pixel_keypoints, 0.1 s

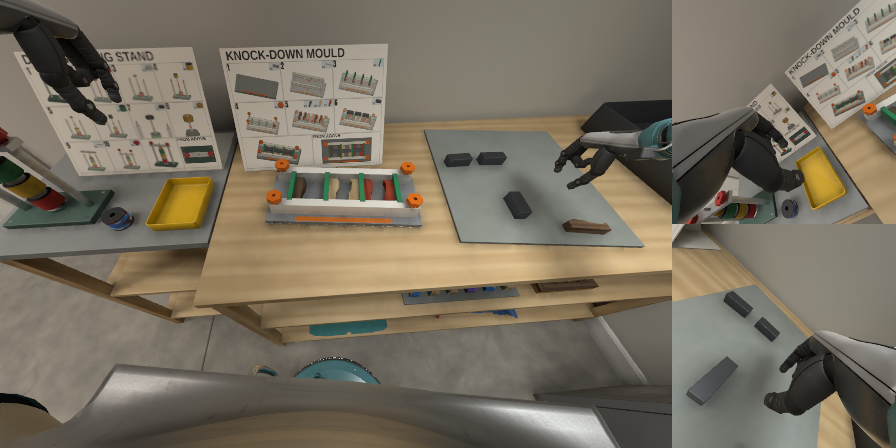R 539 -114 524, 1 57 82, -1 -82 57, 24, tips 15 20 125, 15 73 126, 6 44 74. L -335 -175 324, 0 56 83, 18 81 -55, 26, tips 15 -18 124, 15 -76 125, 6 -43 74. Base. Camera 1293, 0 -57 -82

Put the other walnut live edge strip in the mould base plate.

R780356501731434505722418497t500500500i500500500m500500500 L168144504264330507274309499t500500500i499500500m500500499 B477497455
